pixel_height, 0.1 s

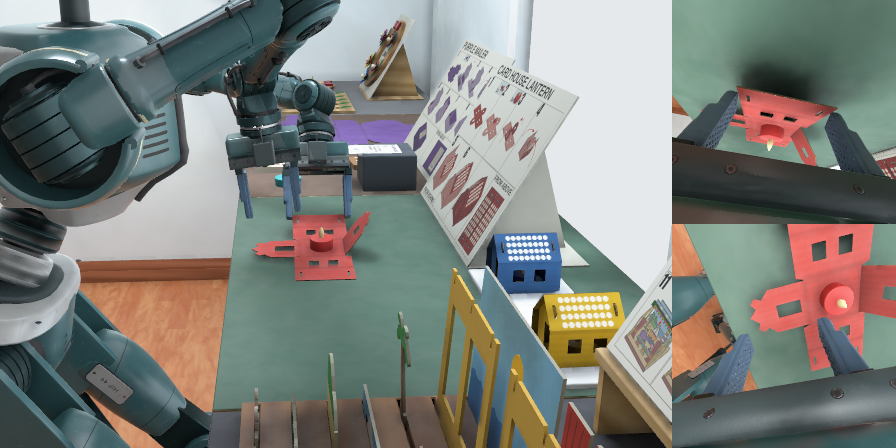R -99 381 1273, 13 99 1, 99 -13 7, 66. L -30 424 1387, 4 84 -54, 100 0 8, 89. Base. Camera 462, 0 31 95, 100 0 0

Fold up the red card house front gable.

R264216063500500496500 L317210038500500500498 B500500500
